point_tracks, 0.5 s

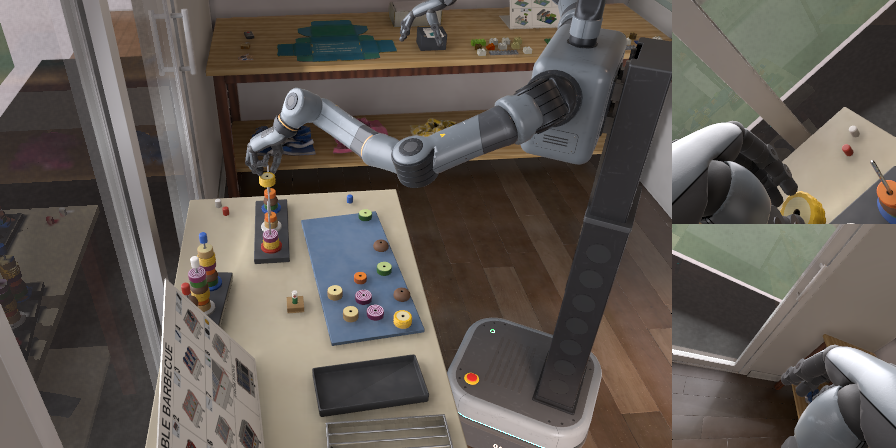R 261 -565 1977, 1 80 60, -89 -27 38, 96, tips 17 -13 122, 29 106 123, 6 107 125, -18 107 121. L -186 -149 1724, 1 80 60, 100 0 -2, 17, tips 17 -29 123, 25 -63 125, 6 -62 124, -13 -41 67. Base. Camera 1121, -1 -80 -60
0: (423.3, -1.7, 1.905)
1: (438.5, 41.1, 1.955)
2: (402.9, 35.0, 1.999)
3: (0.017, -0.013, 0.122)
4: (0.029, 0.106, 0.123)
5: (0.006, 0.107, 0.125)
6: (-0.018, 0.107, 0.121)
10: (261.8, 127.1, 1.652)
11: (272.2, 167.2, 1.724)
12: (258.4, 167.2, 1.724)
13: (0.017, -0.029, 0.123)
14: (0.025, -0.063, 0.125)
15: (0.006, -0.062, 0.124)
16: (-0.013, -0.041, 0.067)
base: (0.000, 0.000, 0.000)

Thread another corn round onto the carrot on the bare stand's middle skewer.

0: (423.4, -1.7, 1.905)
1: (438.6, 41.0, 1.955)
2: (403.0, 35.0, 1.999)
10: (261.9, 129.4, 1.656)
11: (270.5, 169.2, 1.728)
12: (260.2, 169.2, 1.728)
13: (0.018, -0.037, 0.122)
14: (0.025, -0.059, 0.123)
15: (0.006, -0.058, 0.123)
16: (-0.013, -0.040, 0.064)
